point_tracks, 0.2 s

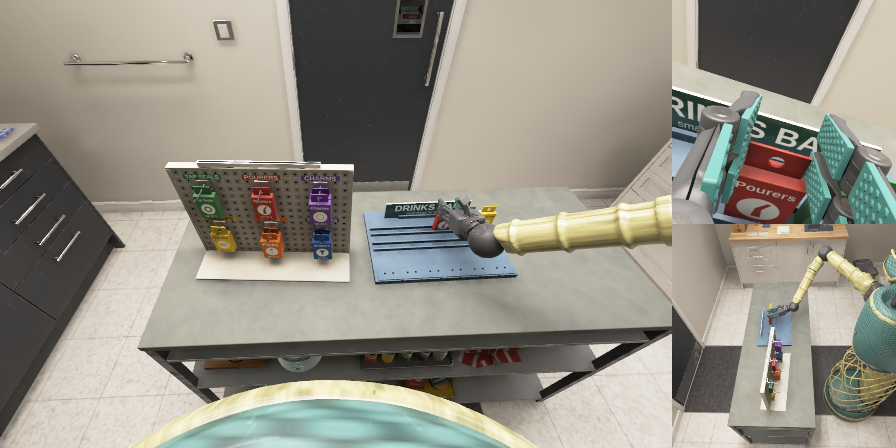R 363 -54 966, -6 -42 91, 100 -5 5, 43. Base. Camera 796, 0 -69 -73
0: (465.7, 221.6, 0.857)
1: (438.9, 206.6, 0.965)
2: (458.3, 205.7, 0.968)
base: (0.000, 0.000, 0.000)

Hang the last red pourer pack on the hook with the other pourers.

0: (467.1, 216.9, 0.840)
1: (440.1, 202.1, 0.948)
2: (459.1, 201.2, 0.951)
